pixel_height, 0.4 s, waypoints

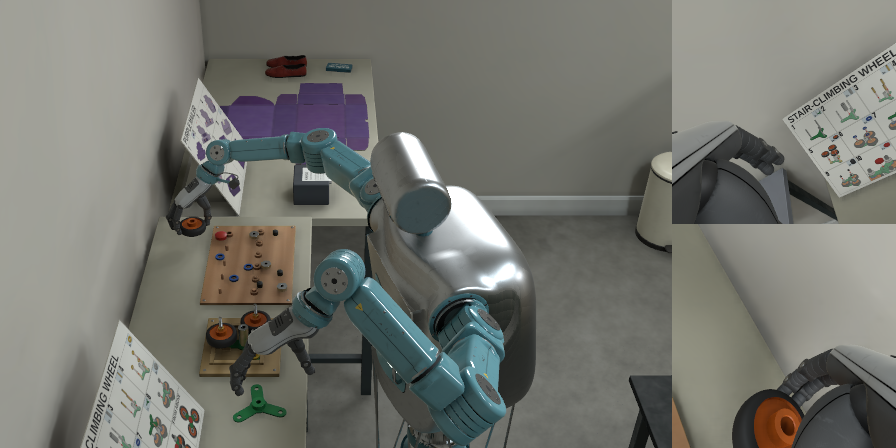R -384 1381 1953, 0 100 1, -90 0 -44, 65, tips 15 7 125, 24 87 125, 6 87 125. L -95 1015 1016, 0 100 0, 96 0 29, 96, tips 15 12 123, 21 -106 124, 4 -106 125. Base. Camera 1437, 0 58 82, 100 0 0

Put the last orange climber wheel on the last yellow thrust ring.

R200235079499448500485t501527497i499486499m500486498 L273375423 B500500500
